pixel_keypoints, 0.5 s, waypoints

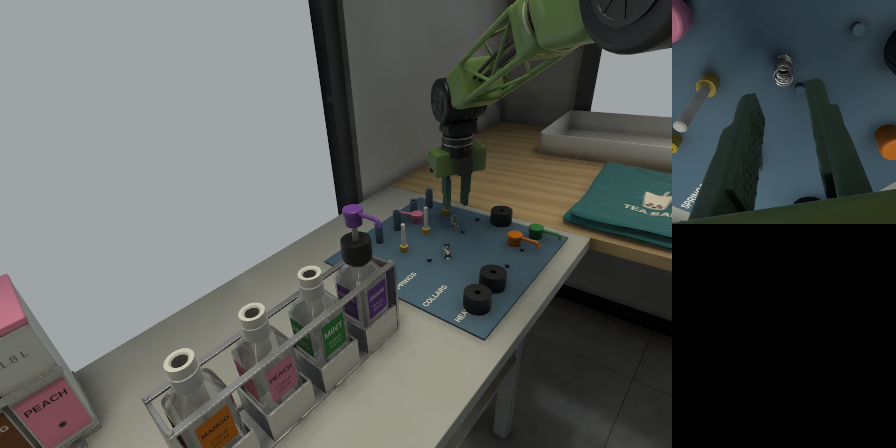R 273 -41 902, 12 86 49, 98 -18 7, 30. Base. Camera 500, -13 -86 -49

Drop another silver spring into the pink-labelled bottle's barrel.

R618424528607497526627492527 B500499500
